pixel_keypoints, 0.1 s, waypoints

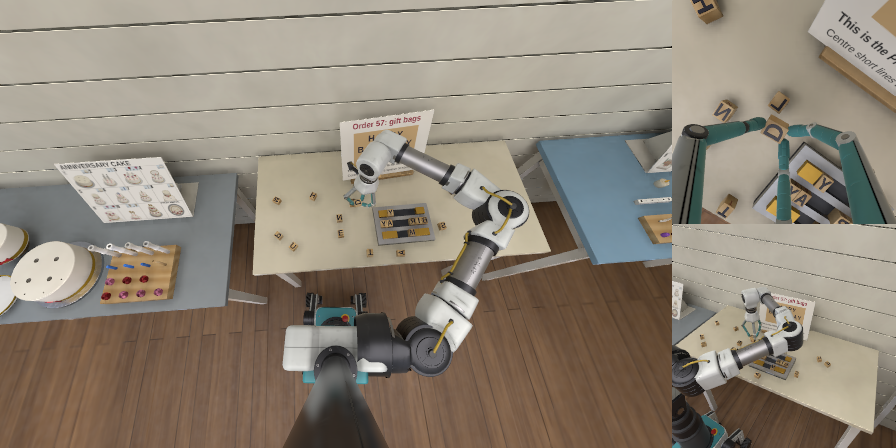R 102 -91 944, -1 31 95, 98 -21 8, 25, tips 0 -33 200, 9 6 200, -10 6 201. Base. Camera 920, 0 -36 -93

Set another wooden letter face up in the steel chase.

R545455490537479489541470493t500505499i497496499m503495499 B500500500
